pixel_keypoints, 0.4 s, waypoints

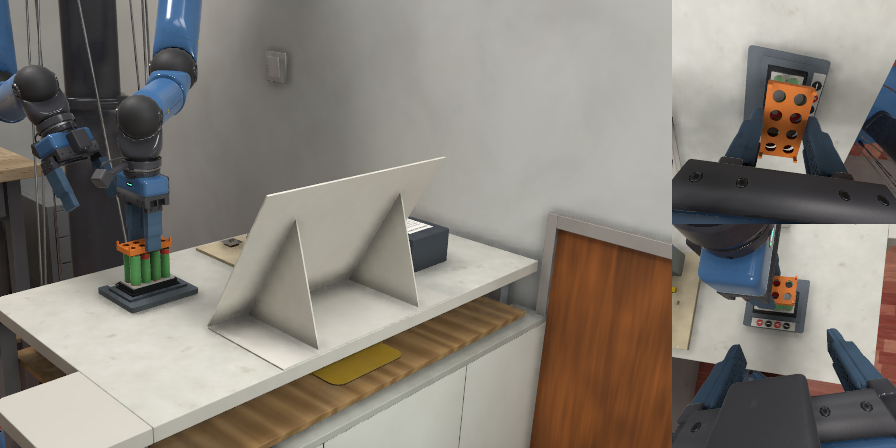R -442 -51 1373, 45 89 3, -46 26 -85, 94. L -344 29 1361, -4 95 31, -71 -24 66, 45. Base. Camera 562, 4 -95 -31

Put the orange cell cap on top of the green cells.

R227369500 L309430502303519499319531504 B500500500
